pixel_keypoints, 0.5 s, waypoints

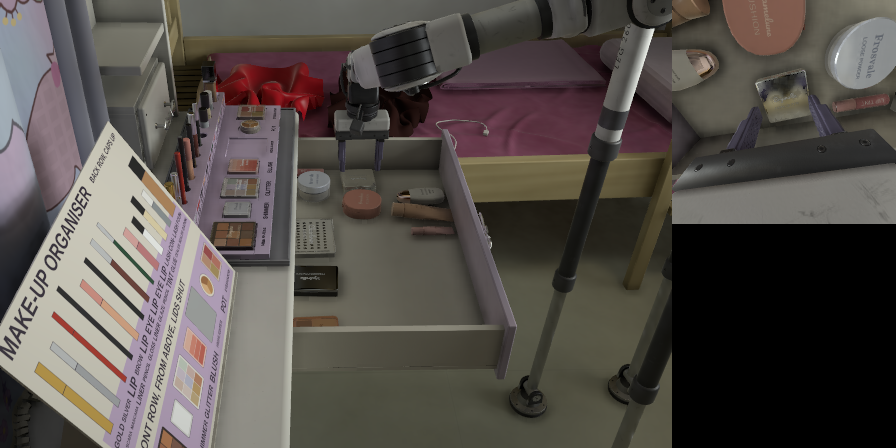R 52 -129 1484, -2 82 58, -100 3 -7, 65. Base. Camera 804, 2 -81 -58

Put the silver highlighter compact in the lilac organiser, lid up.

R523360516543432516499433515
